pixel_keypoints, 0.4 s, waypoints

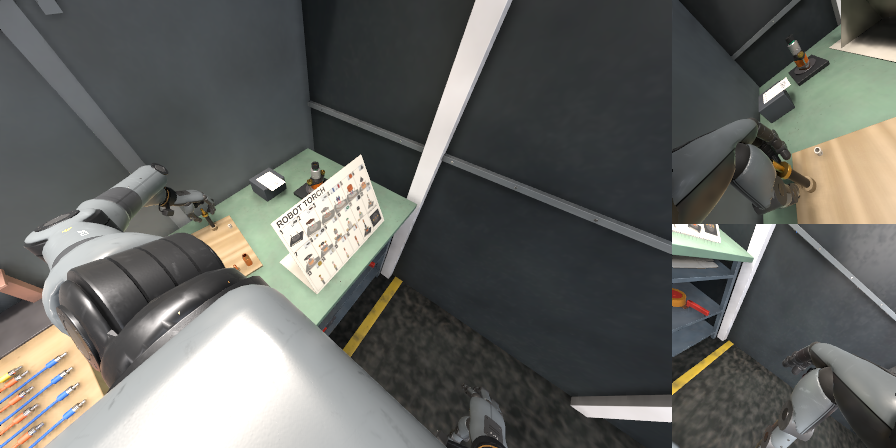R 305 460 544, -1 62 79, 64 -60 47, 96, tips 17 -13 122, 29 106 123, 6 107 125, -18 107 121. L -499 -35 851, 0 62 78, -53 66 -53, 34, tips 17 -22 123, 26 -72 124, 6 -72 124, -13 -40 67. Base. Head 40 52. Camera 1545, 0 -62 -78

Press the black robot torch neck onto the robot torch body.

R650787498614818500632747498t500500500i500500500m500500500r500500500 L355455516363497510378481517t500500501i500500500m500500500r500500500 B500500500
